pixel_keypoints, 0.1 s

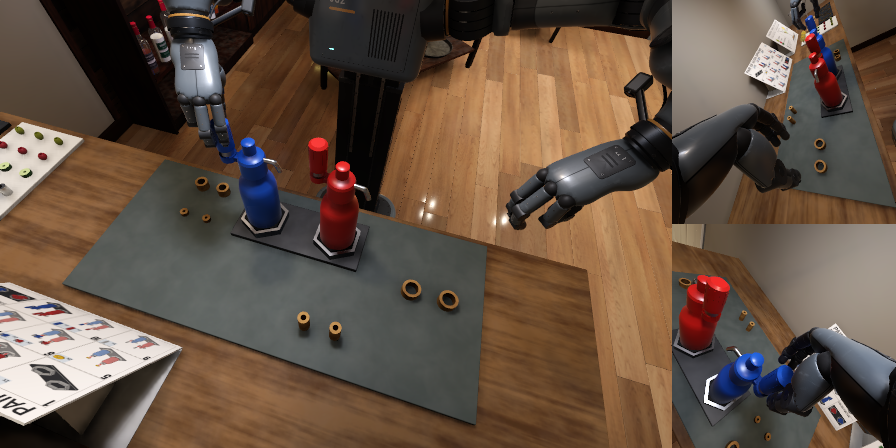R -205 -173 592, -6 55 84, 12 84 -54, 49, tips 17 14 124, 26 79 125, 6 79 125, -13 40 67. L 301 -18 502, -4 56 83, 97 -18 17, 48, tips 17 -15 124, 26 -79 124, 6 -79 125, -13 -40 66. Base. Camera 704, 4 -55 -83

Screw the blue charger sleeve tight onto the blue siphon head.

R364257500378338492389370505t500499500i500500500m500500500r500500499 L753394500717476499680487501t500500500i500500500m500499500r500500500 B500500500
